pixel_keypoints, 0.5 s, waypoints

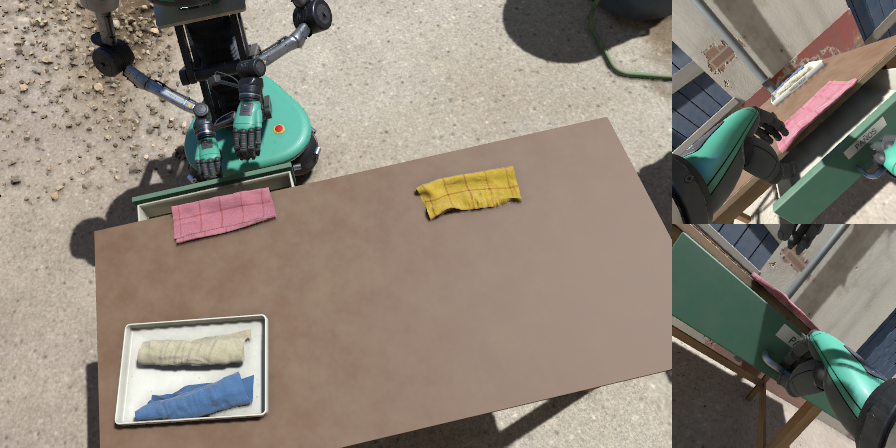R -357 -132 1693, 17 91 39, 13 37 -92, 0, tips 15 40 123, 17 52 125, 4 50 125, -13 55 121, -29 53 110. L -253 -207 1533, 2 78 63, 10 -62 77, 44, tips 15 -17 125, 21 -76 125, 4 -76 125, -13 -77 121, -27 -78 109. Base. Camera 2154, -7 -42 -91

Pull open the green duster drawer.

R374372504384426504383429504t503525488i502485494m501494497r501497499l502497499 L404330500412381498407396502t500500500i500500500m500500500r500500500l500500500 B500500500
